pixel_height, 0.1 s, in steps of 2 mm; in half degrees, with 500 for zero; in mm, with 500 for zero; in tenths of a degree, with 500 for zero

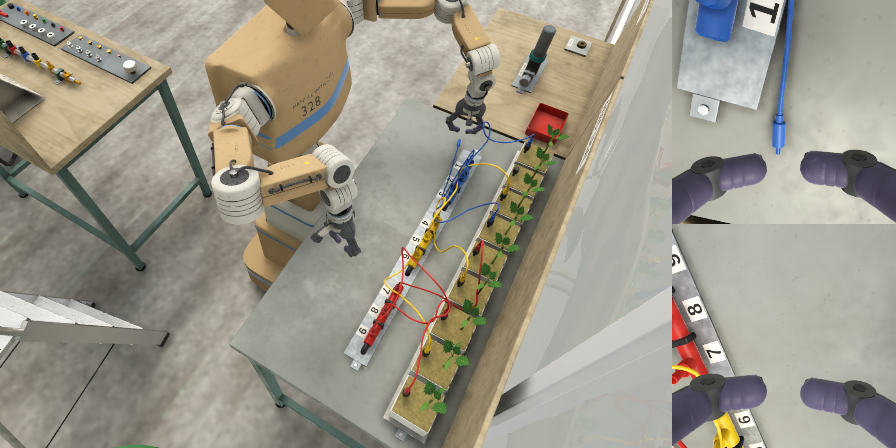R 18 1044 570, 6 100 -4, -63 7 77, 18, tips 0 -18 130, 0 17 130. L 431 1157 1075, -1 100 1, -98 -1 21, 18, tips 0 17 130, 0 -17 131. Base. Camera 2083, 0 85 52, 100 0 0

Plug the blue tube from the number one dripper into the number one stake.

R342245520500500500501t500500500i500500500 L461135454499495499501i500499500 B500500500
